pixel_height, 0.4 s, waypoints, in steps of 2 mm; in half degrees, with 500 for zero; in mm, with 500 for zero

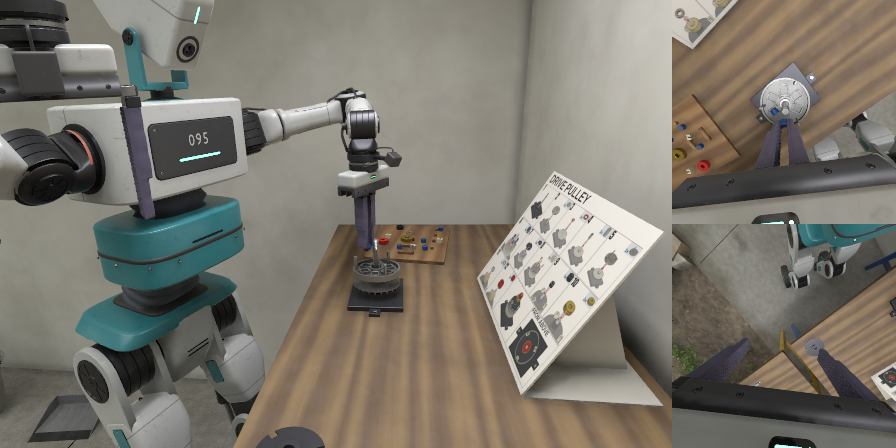R -276 112 419, 0 100 1, 82 -1 57, 128. L 53 327 909, 0 100 1, -63 1 -77, 12. Camera 1273, -1 30 95, 100 5 0

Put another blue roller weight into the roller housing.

R074218580 L363246467499499501488
